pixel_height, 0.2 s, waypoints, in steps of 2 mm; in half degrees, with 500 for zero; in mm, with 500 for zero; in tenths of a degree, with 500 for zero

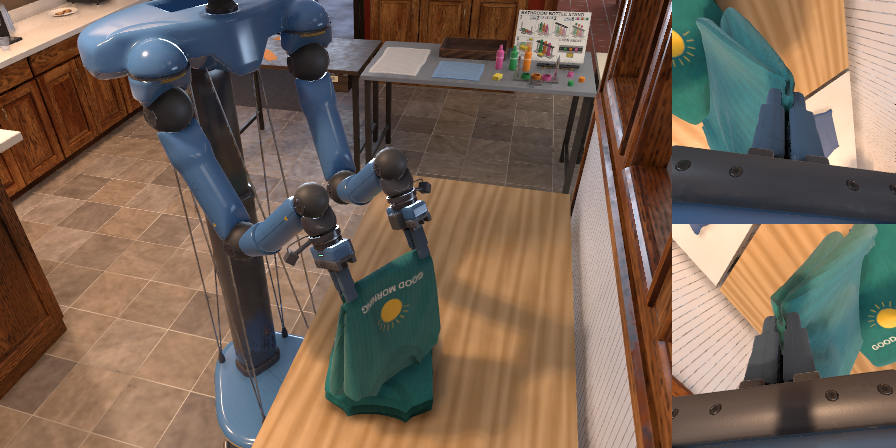R -9 828 888, 31 88 -35, -54 47 70, 8. L 166 828 1026, 31 88 -35, 54 -47 -70, 8. Base. Camera 2034, -3 58 81, 100 4 0

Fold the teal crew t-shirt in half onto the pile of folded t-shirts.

R345294603501504499499 L421253603501504499499 B500500500
